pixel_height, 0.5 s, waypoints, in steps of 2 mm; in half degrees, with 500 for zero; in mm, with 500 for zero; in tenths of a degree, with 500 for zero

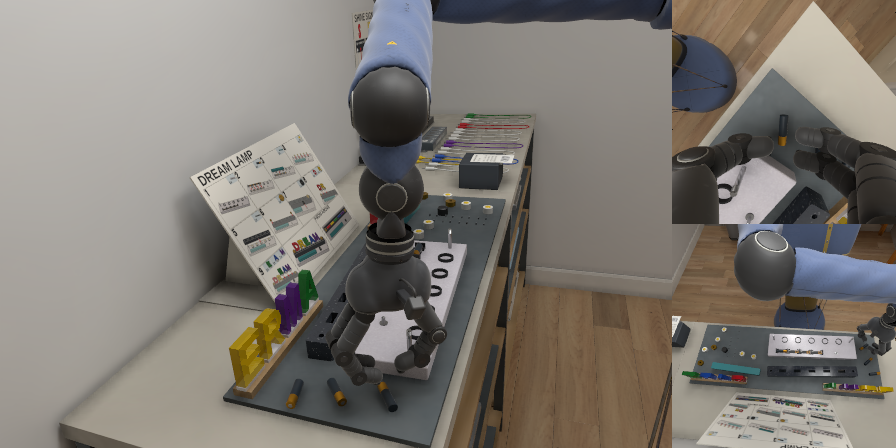R 28 473 589, -7 100 -2, -96 -8 -26, 23, tips 0 -23 159, 15 22 160, -15 22 160. Base. Camera 1392, -3 39 92, 100 9 0

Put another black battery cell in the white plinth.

R385396438499502500501t500500500i500500500m500500500
